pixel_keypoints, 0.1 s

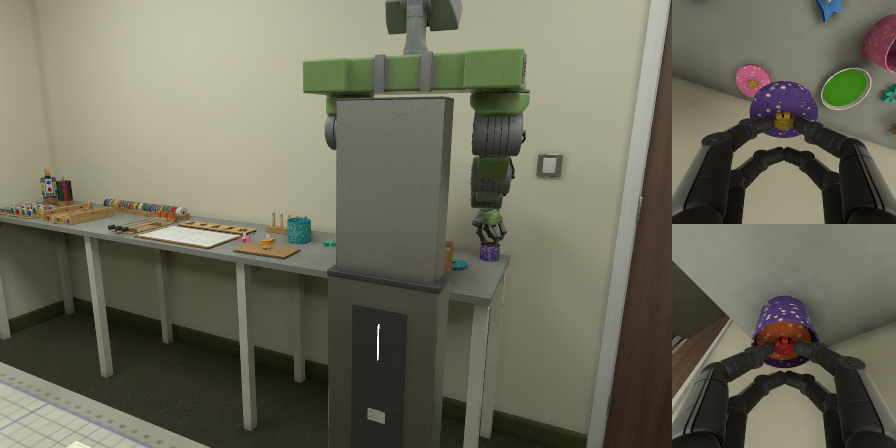R 625 69 1819, 29 86 41, -57 -19 80, 19, tips 18 -17 146, 18 18 145, -18 5 141, -18 -5 141. L 288 -104 1884, 3 82 57, -100 -2 8, 19, tips 19 17 146, 18 -18 145, -18 -5 141, -18 5 141. Base. Camera 544, 0 -97 -22

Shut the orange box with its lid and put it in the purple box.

R651484500658525502652523497t500499500i500500500m500500500 L574431509569469508575469509t500474487i499537480m500520487r500480487 B500500500
